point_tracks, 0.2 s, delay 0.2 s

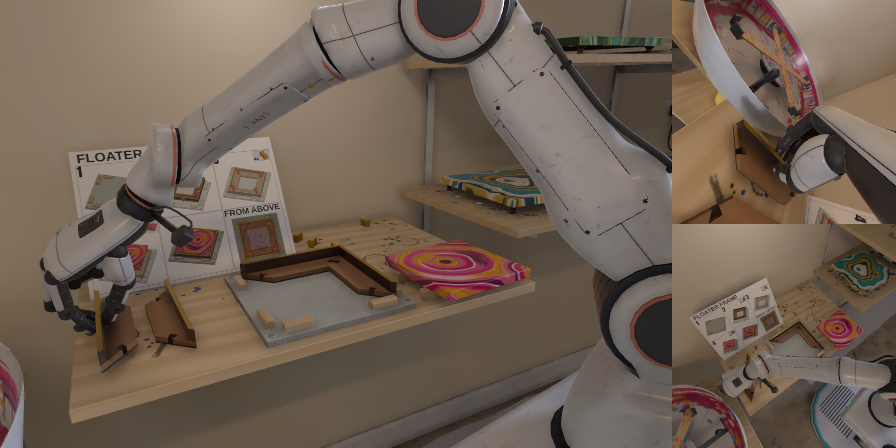R -370 144 736, -14 80 58, -89 15 -43, 3, tips 22 55 175, 34 79 177, 9 80 177, -14 60 80, -31 59 72. Base. Camera 1240, -2 -95 -30
0: (84.8, 256.9, 0.667)
1: (105.6, 313.9, 0.741)
2: (89.2, 317.4, 0.731)
3: (0.022, 0.055, 0.175)
4: (0.034, 0.079, 0.177)
5: (0.009, 0.080, 0.177)
6: (-0.014, 0.060, 0.080)
7: (-0.031, 0.059, 0.072)
base: (0.000, 0.000, 0.000)

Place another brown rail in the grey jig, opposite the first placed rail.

0: (148.6, 223.0, 0.692)
1: (161.6, 281.6, 0.766)
2: (148.5, 284.1, 0.757)
3: (0.023, 0.070, 0.170)
4: (0.032, 0.071, 0.174)
5: (0.008, 0.073, 0.174)
6: (-0.014, 0.061, 0.079)
7: (-0.030, 0.059, 0.073)
